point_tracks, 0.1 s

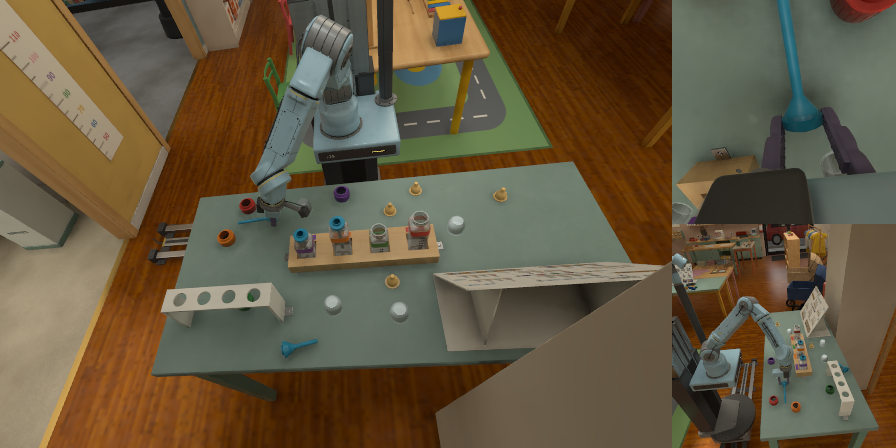R -186 -8 977, -12 56 82, -1 -83 56, 37. Base. Camera 806, -13 -55 -82
0: (271.3, 195.1, 0.879)
1: (271.9, 228.3, 0.961)
2: (273.9, 212.6, 0.993)
base: (0.000, 0.000, 0.000)

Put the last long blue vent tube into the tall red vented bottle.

0: (269.1, 185.7, 0.850)
1: (272.5, 221.4, 0.930)
2: (274.9, 207.3, 0.961)
